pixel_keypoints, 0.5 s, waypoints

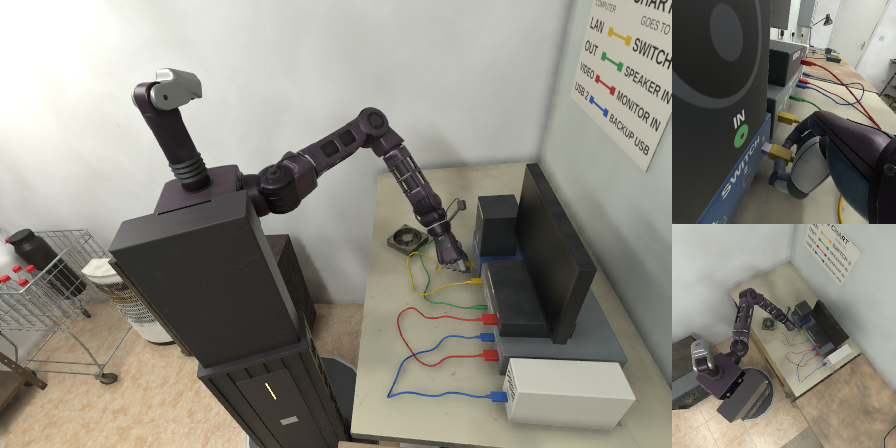R 356 118 932, 66 66 36, -20 62 -76, 5, tips 15 26 91, 15 49 92, 6 38 53, -9 36 47, -18 35 43. Base. Camera 1632, -18 -77 -62

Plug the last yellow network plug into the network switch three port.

R607523494631561494632568501t501509497i502491496m500500500r500500500l500499500 B500500500
